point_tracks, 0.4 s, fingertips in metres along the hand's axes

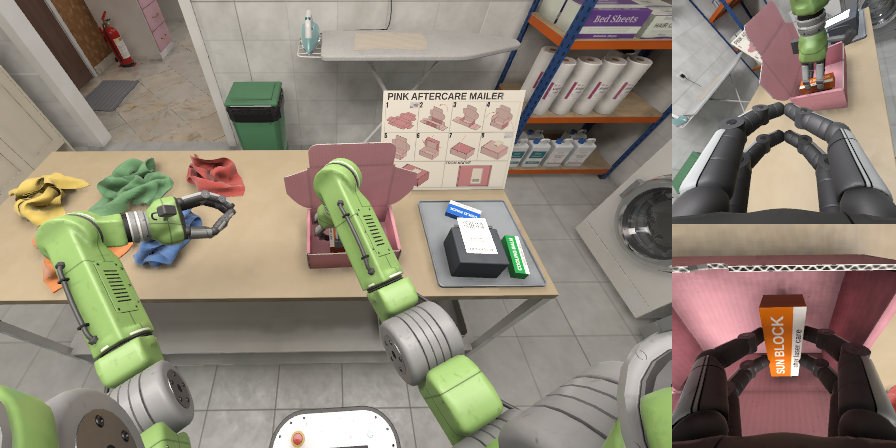R 1 18 778, -1 39 92, -100 6 -4, 34, tips 18 -25 146, 18 25 146, -18 25 146, -18 -25 146. L -242 -27 630, 78 -20 60, 29 95 -7, 0, tips 18 6 146, 18 -7 146, -18 -6 146, -18 7 146. Base. Head -3 52. Camera 1498, 0 -62 -78
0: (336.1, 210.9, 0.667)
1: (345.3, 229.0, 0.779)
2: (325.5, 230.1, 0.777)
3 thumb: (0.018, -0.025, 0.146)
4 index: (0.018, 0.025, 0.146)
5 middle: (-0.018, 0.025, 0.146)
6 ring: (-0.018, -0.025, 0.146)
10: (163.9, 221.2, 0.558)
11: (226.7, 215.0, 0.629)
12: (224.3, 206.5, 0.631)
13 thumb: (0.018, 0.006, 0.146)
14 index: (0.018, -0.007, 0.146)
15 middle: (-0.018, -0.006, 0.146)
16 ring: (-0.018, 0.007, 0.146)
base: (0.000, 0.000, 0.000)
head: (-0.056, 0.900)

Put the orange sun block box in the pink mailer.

0: (336.8, 218.4, 0.686)
1: (342.7, 235.0, 0.798)
2: (328.9, 235.8, 0.796)
3 thumb: (0.018, -0.011, 0.141)
4 index: (0.018, 0.006, 0.140)
5 middle: (-0.018, 0.006, 0.140)
6 ring: (-0.018, -0.007, 0.140)
10: (163.9, 221.2, 0.558)
11: (226.7, 215.1, 0.629)
12: (224.3, 206.5, 0.631)
13 thumb: (0.018, 0.003, 0.145)
14 index: (0.018, -0.004, 0.144)
15 middle: (-0.018, -0.002, 0.145)
16 ring: (-0.018, 0.004, 0.145)
